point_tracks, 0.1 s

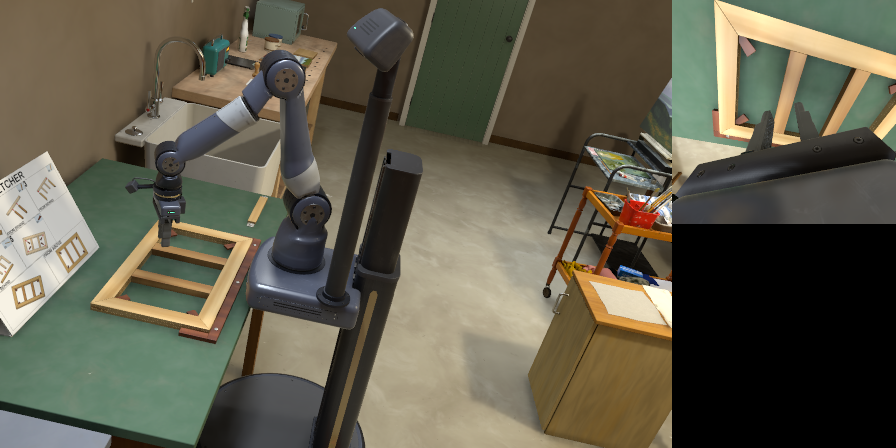R -443 36 1591, -19 87 46, -41 -50 77, 32. Base. Camera 1002, 20 -87 -46
0: (166.0, 195.5, 1.535)
1: (165.0, 242.2, 1.571)
2: (161.0, 231.7, 1.611)
base: (0.000, 0.000, 0.000)

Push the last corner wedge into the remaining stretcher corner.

0: (182.0, 175.6, 1.551)
1: (179.1, 222.2, 1.584)
2: (177.7, 212.3, 1.627)
